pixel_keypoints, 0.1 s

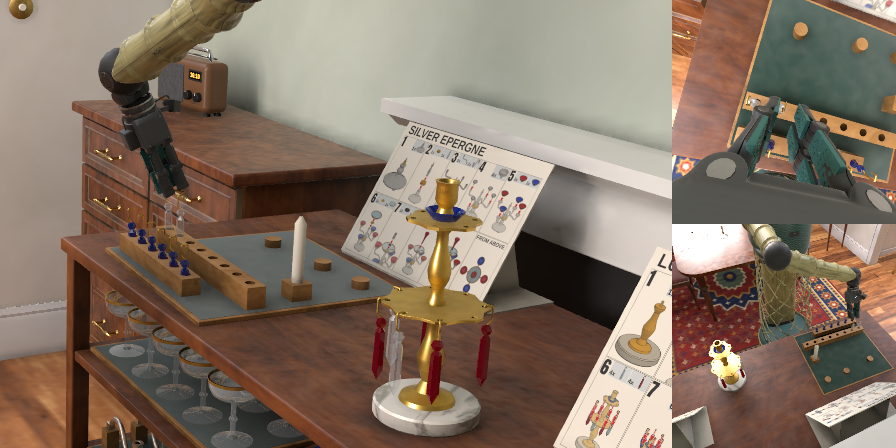R -313 -79 2113, 30 84 45, 51 26 -82, 22. Base. Camera 657, 7 -96 -26

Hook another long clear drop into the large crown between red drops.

R310359501 B500500500
